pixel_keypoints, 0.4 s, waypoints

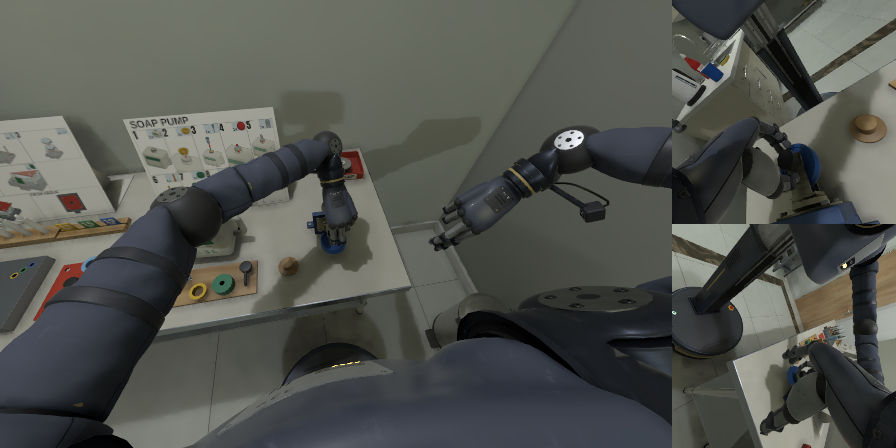R 256 13 493, -22 32 92, -77 53 -36, 96, tips 15 -8 124, 24 102 125, 6 102 126, -10 40 66, -22 39 60. L -7 24 611, -1 57 82, -30 -78 54, 38, tips 15 -20 125, 24 -73 126, 7 -73 126, -10 -41 58, -22 -41 52. Base. Head -16 55. Camera 1416, 0 -57 -82

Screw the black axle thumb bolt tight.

R663476499628488497600528502t500500500i500499500m500500500r500500500l501500500 L496470499486506486508517514t500501500i499500500m500499500r500500506l501503505 B500500500
